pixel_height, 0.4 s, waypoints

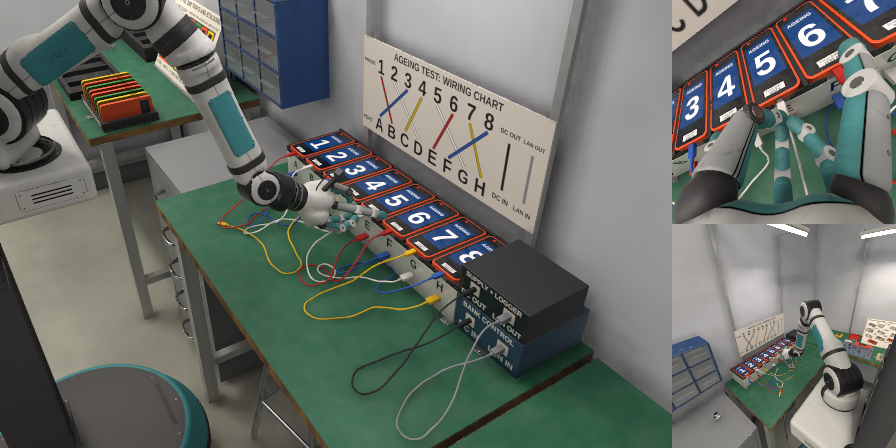R 31 754 1138, 76 53 38, -38 83 -40, 1, tips 0 -7 143, 90 -29 145, 7 6 145, -8 6 144, -89 -29 145. Base. Camera 861, -1 57 82, 100 1 0

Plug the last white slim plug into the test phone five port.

R353213107500500500499t500501499m497499499r503500499l500500499
